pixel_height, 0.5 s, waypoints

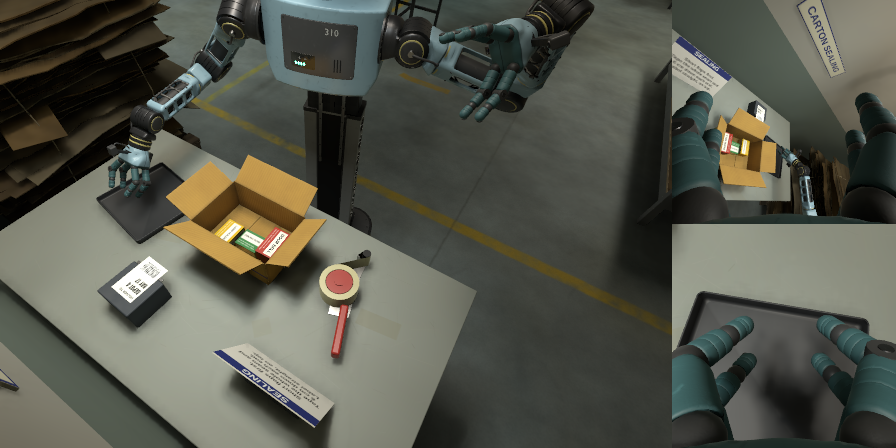R -607 824 754, -37 71 -60, -86 -2 51, 50, tips 19 -32 131, 19 35 132, -19 33 131, -19 -34 132. L 223 308 548, -81 26 -53, -46 -85 28, 112, tips 19 66 131, 19 -66 131, -19 -66 131, -19 66 131. Base. Camera 914, 3 79 61, 100 -4 0

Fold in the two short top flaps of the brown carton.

R135182124498472504494t500502500i500495500m500497500r500504500 L435116583580503592500i500500500m500500500 B500500500
